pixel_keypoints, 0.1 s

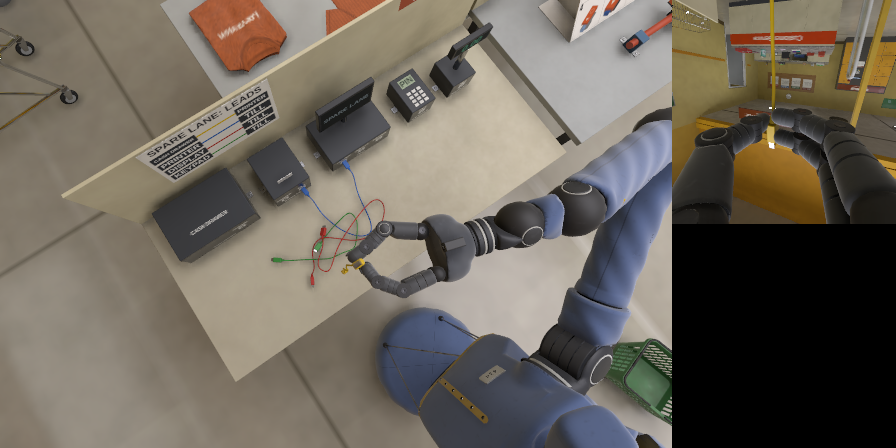R 50 77 597, -96 29 -2, 29 95 -15, 2, tips 0 -29 180, 15 -6 166, -15 -2 168. Base. Camera 1339, 1 -17 -99

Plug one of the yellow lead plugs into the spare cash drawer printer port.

R599537500528561499531577501t500519494i500487490m500487492 B500500500
